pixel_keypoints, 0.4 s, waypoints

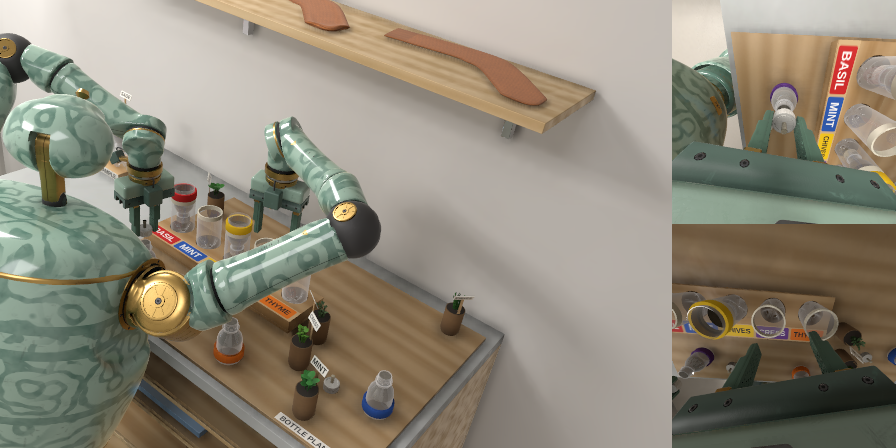R -126 15 1365, -15 84 52, 93 29 -21, 68. L -402 7 1388, -15 84 52, 73 -26 63, 30. Base. Camera 929, 15 -84 -52

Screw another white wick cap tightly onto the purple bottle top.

R445434500 L309447511318516509299524512 B500500500
